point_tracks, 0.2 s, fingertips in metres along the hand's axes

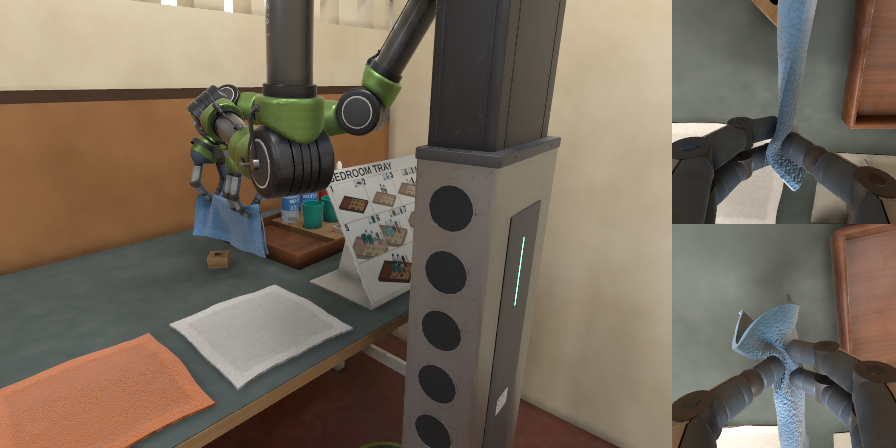R -314 -71 1116, 0 95 30, 73 -21 65, 1, tips 0 -8 143, 12 10 145, -12 10 145. L -198 -33 999, 0 95 31, 73 -21 65, 0, tips 0 6 141, 12 -10 144, -12 -11 145. Base. Camera 448, 0 -95 -31
0: (207.7, 147.8, 1.079)
1: (208.0, 195.9, 1.109)
2: (215.6, 194.5, 1.123)
3 thumb: (0.000, -0.008, 0.143)
4 index: (0.012, 0.010, 0.145)
5 middle: (-0.012, 0.010, 0.145)
10: (244.6, 156.2, 0.962)
11: (251.8, 207.9, 1.006)
12: (244.2, 209.6, 0.993)
13 thumb: (0.000, 0.006, 0.141)
14 index: (0.012, -0.010, 0.144)
15 middle: (-0.012, -0.011, 0.145)
base: (0.000, 0.000, 0.000)

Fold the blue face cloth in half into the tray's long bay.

0: (207.1, 148.0, 1.079)
1: (207.8, 196.0, 1.109)
2: (215.0, 194.7, 1.122)
3 thumb: (0.000, 0.008, 0.134)
4 index: (0.012, -0.003, 0.140)
5 middle: (-0.012, -0.004, 0.139)
10: (244.0, 156.3, 0.962)
11: (251.3, 208.0, 1.005)
12: (243.8, 209.7, 0.992)
13 thumb: (0.000, -0.007, 0.134)
14 index: (0.012, 0.001, 0.139)
15 middle: (-0.012, 0.001, 0.140)
base: (-0.001, -0.030, -0.002)
